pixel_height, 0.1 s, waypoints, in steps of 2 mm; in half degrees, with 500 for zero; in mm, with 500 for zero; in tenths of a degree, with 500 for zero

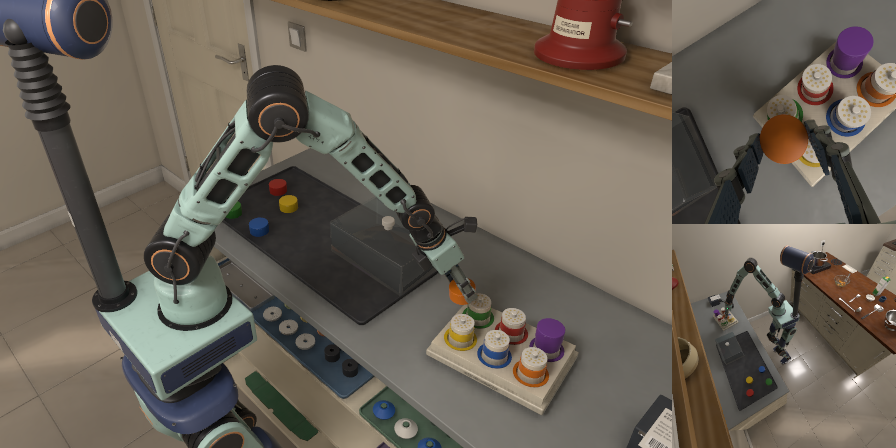R 233 895 982, 42 89 19, 40 0 -92, 56. Base. Camera 1865, -3 59 81, 100 5 0

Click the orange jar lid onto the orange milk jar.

R493307485501518497491 B500500500
